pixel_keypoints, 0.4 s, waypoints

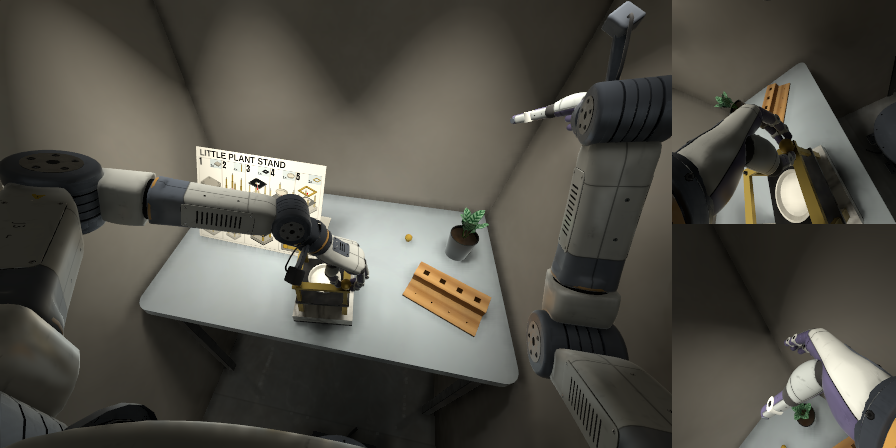R 386 -199 509, -19 -22 96, 97 -18 16, 96, tips 15 -12 123, 21 106 124, 4 106 125, -13 107 122, -28 104 102. L 21 135 632, -1 66 75, -100 -4 3, 17, tips 16 -31 124, 23 -63 125, 6 -63 125, -9 -41 57, -21 -40 52. Base. Camera 1569, 0 -66 -75

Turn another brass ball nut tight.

R785317500680343501734332500t500500500i500500500r500500500 L510541502504582508512591495t498492498i500504499m500504499r499498499l500499499 B499500500
